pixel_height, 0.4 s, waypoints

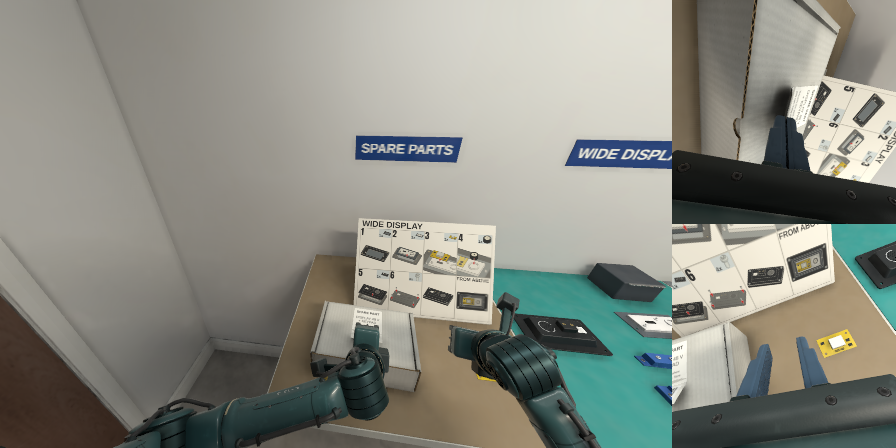R 285 455 323, 20 70 69, 96 0 -28, 30. L 70 498 347, 14 61 78, 11 -79 60, 0. Base. Camera 606, 0 47 88, 100 0 0

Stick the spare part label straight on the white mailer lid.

L365339113499499500511 B500500500
